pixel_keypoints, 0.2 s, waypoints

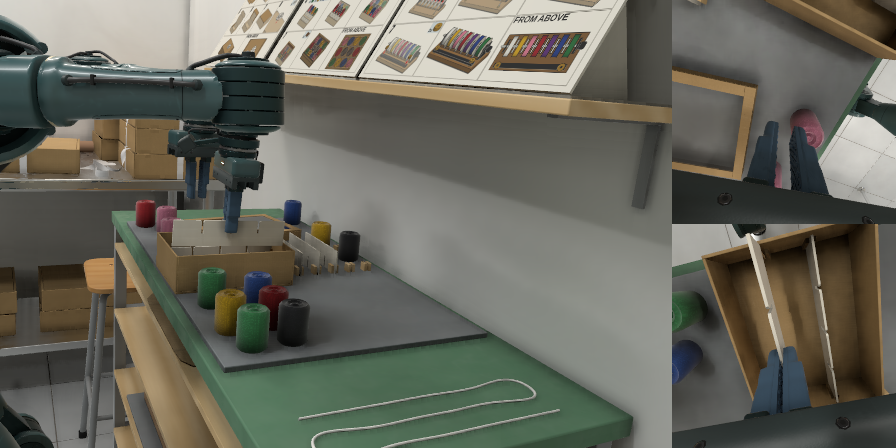R -183 2 1088, -13 97 21, -45 -24 86, 2. L -280 -64 1263, -10 97 22, -80 6 -60, 13. Base. Camera 369, 9 -97 -22

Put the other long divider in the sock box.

R401399500396503503393500499 L364362500
